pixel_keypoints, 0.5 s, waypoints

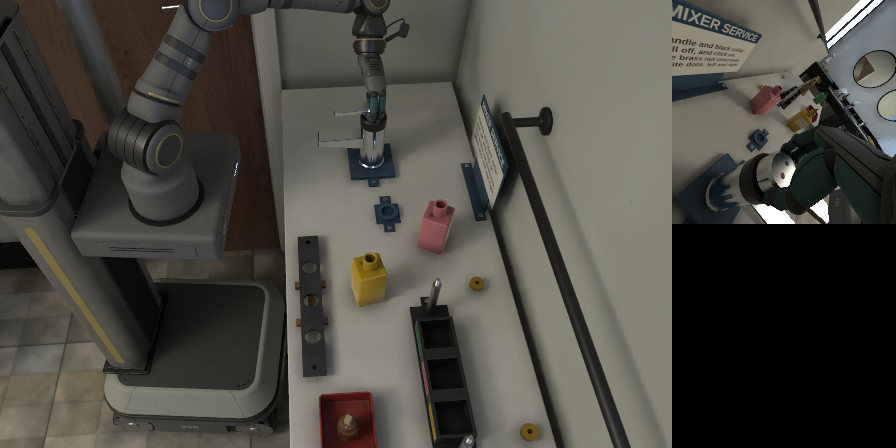R 77 -236 1233, -6 60 79, 11 80 -60, 34, tips 9 15 104, 20 62 105, 3 60 104. Base. Camera 1007, 0 -60 -80

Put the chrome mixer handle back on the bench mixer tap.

R544256499535317495538337502t502513497i499491498m500496499 B500500500
